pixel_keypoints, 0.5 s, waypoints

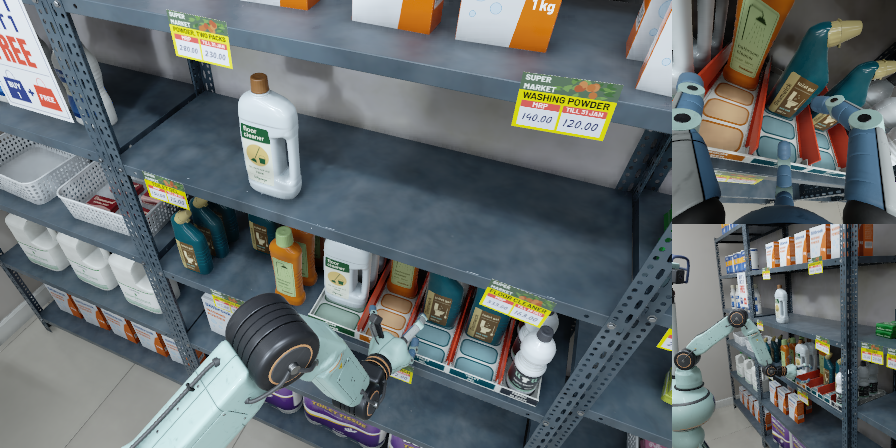R 171 239 1134, 53 -38 76, 84 37 -40, 105, tips 0 -96 140, 37 21 146, -37 22 147. Base. Camera 1071, 0 -72 -69

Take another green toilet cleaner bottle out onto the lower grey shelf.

R586696496582635495629669498t500499500i500501500m500500500 B500500500
